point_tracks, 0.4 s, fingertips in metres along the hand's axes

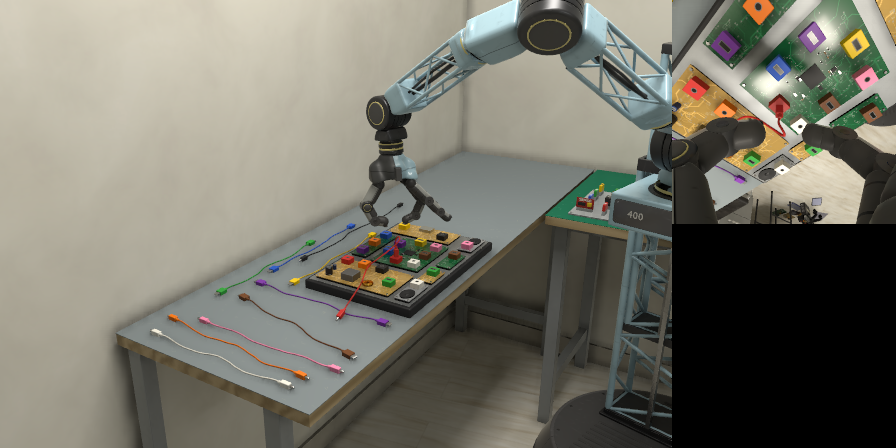R 147 -1 1704, 8 96 26, 98 -12 14, 33, tips 0 -29 158, 30 125 157, 0 27 160, -30 123 158. Base. Camera 739, -3 -93 -36
0: (391.7, 175.2, 1.672)
1: (383.9, 224.0, 1.700)
2: (404.9, 221.5, 1.708)
3 thumb: (0.000, -0.029, 0.158)
4 index: (0.030, 0.125, 0.157)
5 middle: (0.000, 0.027, 0.160)
6 ring: (-0.030, 0.123, 0.158)
base: (0.000, 0.000, 0.000)

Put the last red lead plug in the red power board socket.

0: (385.0, 175.9, 1.641)
1: (380.7, 225.8, 1.667)
2: (396.6, 222.0, 1.684)
3 thumb: (0.000, -0.025, 0.158)
4 index: (0.030, 0.124, 0.156)
5 middle: (0.000, 0.022, 0.160)
6 ring: (-0.030, 0.125, 0.156)
